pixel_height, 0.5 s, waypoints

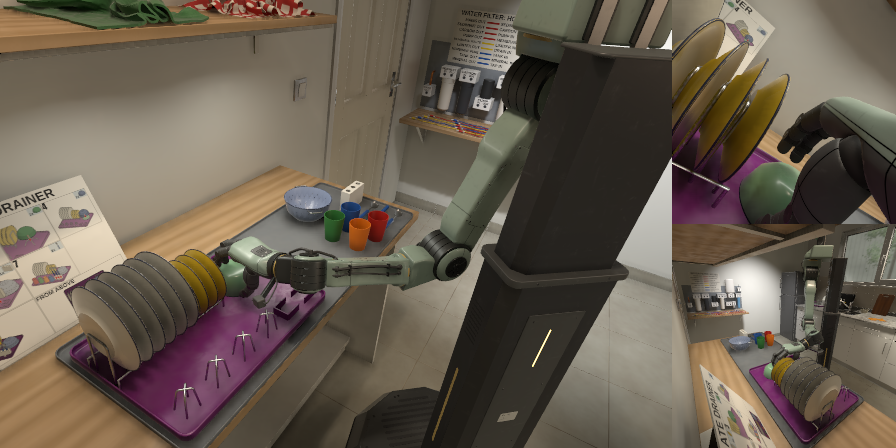R -196 658 800, -40 85 34, -65 -53 54, 76, tips 19 8 148, 31 103 150, 8 103 150, -13 49 79. Base. Camera 726, 5 52 85, 100 -9 0

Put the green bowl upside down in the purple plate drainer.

R230273062500500500501t500500500i500500500r500500499 B501500500
